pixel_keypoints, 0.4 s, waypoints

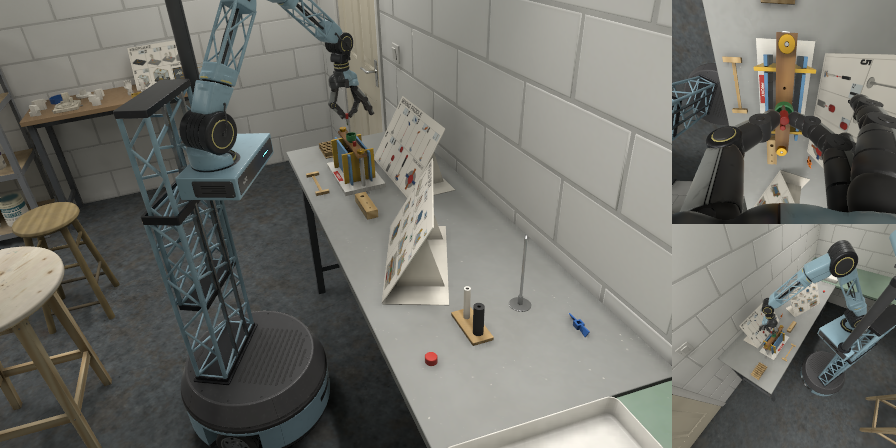R 42 -449 2181, 11 84 52, 96 -22 16, 8, tips 0 -17 176, 30 95 176, 0 15 178, -30 95 176. Base. Camera 1034, -11 -85 -52

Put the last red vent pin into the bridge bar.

R507306516508348516512347515t500511496i500501499m500482493r500501499 B500500500
